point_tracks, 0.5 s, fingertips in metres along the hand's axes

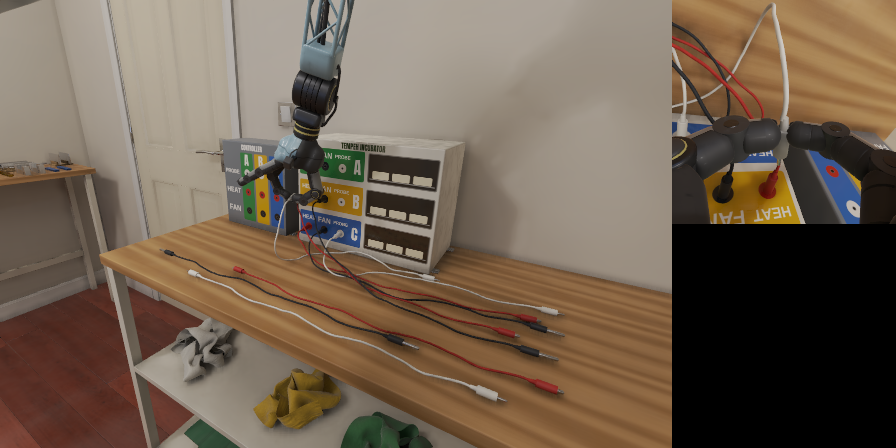R -119 -64 865, -27 81 52, -92 -37 11, 4, tips 0 -15 156, 30 127 155, 0 12 159, -30 126 156. Camera 1222, 3 -94 -33
0: (299.3, 156.7, 0.803)
1: (293.6, 200.2, 0.864)
2: (285.4, 196.9, 0.867)
3 thumb: (0.000, -0.015, 0.156)
4 index: (0.030, 0.127, 0.155)
5 middle: (0.000, 0.012, 0.159)
6 ring: (-0.030, 0.126, 0.156)

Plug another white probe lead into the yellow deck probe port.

0: (336.1, 167.8, 0.806)
1: (328.3, 208.8, 0.874)
2: (322.2, 205.3, 0.880)
3 thumb: (0.000, 0.004, 0.144)
5 middle: (0.000, -0.018, 0.137)
6 ring: (-0.030, 0.126, 0.155)
